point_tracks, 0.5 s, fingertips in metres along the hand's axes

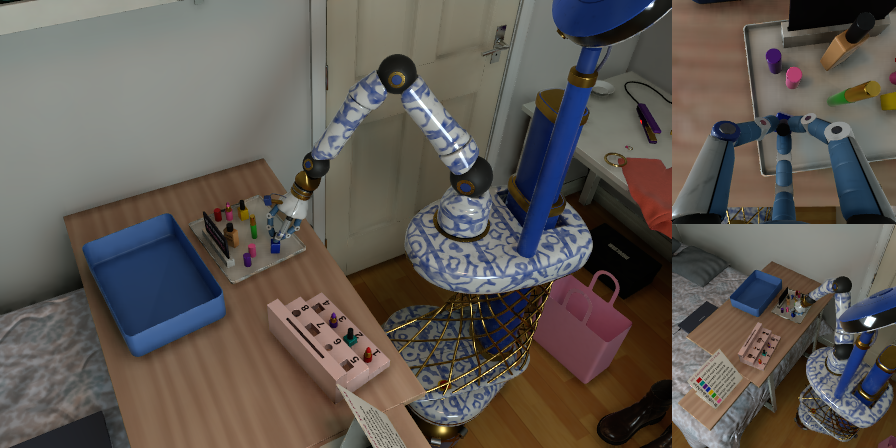R -169 34 1788, -46 78 43, -1 -49 87, 11, tips 0 -15 145, 11 7 144, -11 6 144. Base. Camera 1326, 2 -72 -69
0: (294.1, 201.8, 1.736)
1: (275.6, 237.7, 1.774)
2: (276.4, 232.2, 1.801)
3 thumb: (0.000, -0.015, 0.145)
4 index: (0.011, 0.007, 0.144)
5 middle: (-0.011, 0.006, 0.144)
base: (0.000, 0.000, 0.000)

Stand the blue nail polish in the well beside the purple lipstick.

0: (297.8, 200.8, 1.695)
1: (280.5, 237.6, 1.737)
2: (280.5, 233.9, 1.755)
3 thumb: (0.000, -0.007, 0.141)
4 index: (0.003, 0.002, 0.139)
5 middle: (-0.003, 0.002, 0.139)
